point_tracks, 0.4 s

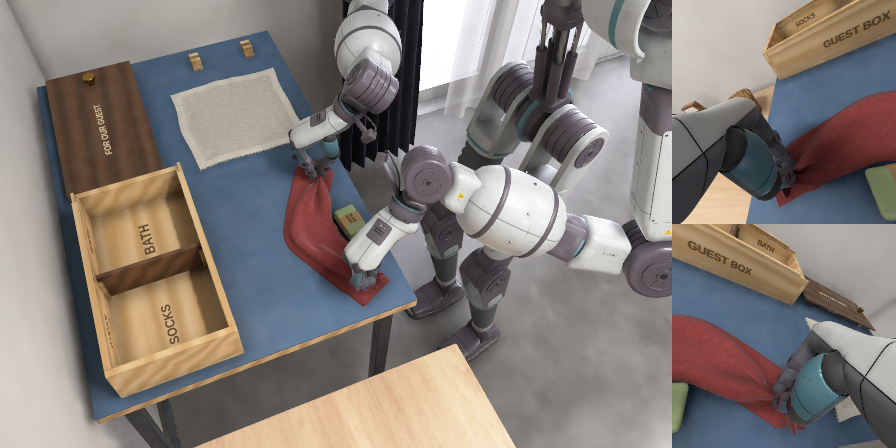R -49 -121 1346, 0 60 80, -100 -3 2, 0, tips 21 42 152, 30 60 154, 7 56 152. L 58 100 1182, 0 59 81, 70 -58 42, 0, tips 21 -43 153, 30 -60 154, 9 -57 153. Camera 1038, 0 -59 -80
0: (311.1, 129.2, 1.250)
1: (317.2, 168.6, 1.346)
2: (308.1, 168.3, 1.346)
3: (0.021, 0.042, 0.152)
4: (0.030, 0.060, 0.154)
5: (0.007, 0.056, 0.152)
10: (367.4, 239.4, 1.085)
11: (368.3, 271.4, 1.186)
12: (361.4, 277.7, 1.177)
13: (0.021, -0.043, 0.153)
14: (0.030, -0.060, 0.154)
15: (0.009, -0.057, 0.153)

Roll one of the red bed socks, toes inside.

0: (311.1, 129.7, 1.252)
1: (326.7, 169.1, 1.348)
2: (299.0, 168.3, 1.349)
3: (0.022, 0.025, 0.153)
4: (0.030, 0.090, 0.154)
5: (0.006, 0.089, 0.154)
10: (367.9, 240.3, 1.087)
11: (376.2, 265.4, 1.197)
12: (354.5, 285.2, 1.170)
13: (0.022, -0.025, 0.154)
14: (0.030, -0.089, 0.155)
15: (0.006, -0.089, 0.155)
